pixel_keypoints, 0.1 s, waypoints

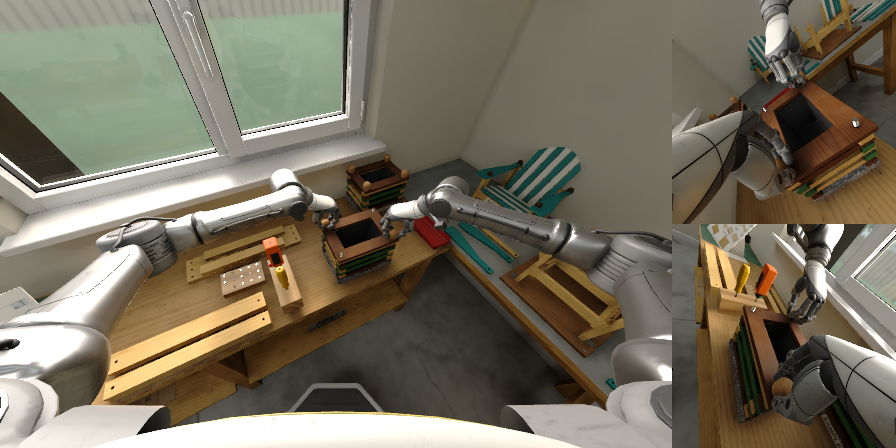R 200 36 767, 0 66 75, -93 -27 24, 21, tips 16 34 134, 28 69 135, 6 73 136, -11 64 132. L -33 9 791, -1 66 75, -91 30 -27, 10, tips 17 -39 132, 23 -58 131, 7 -73 135, -12 -69 132. Base. Head 0 49. Camera 787, 0 -66 -75

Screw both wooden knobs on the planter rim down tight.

R566476503561515503554510504t503529488i495485495m500485494r500500500 L489463502487500506493500497t500480492i500501500m499515494r501508497 B500500500 E499500
